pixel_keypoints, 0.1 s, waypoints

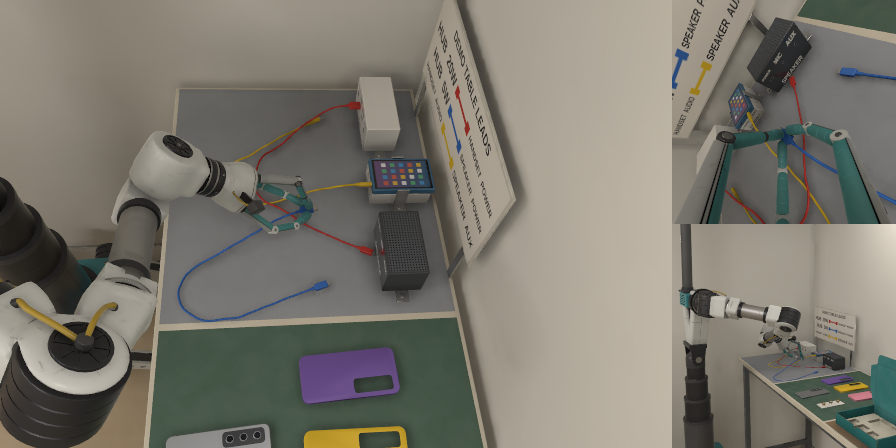R -57 -30 1003, 66 20 72, -70 51 50, 9, tips 0 -7 197, 12 2 198, -12 4 199. Base. Camera 905, 9 -51 -85

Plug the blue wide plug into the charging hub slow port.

R438407504486421514478431508t500499500i491501498m509498497 B500500500
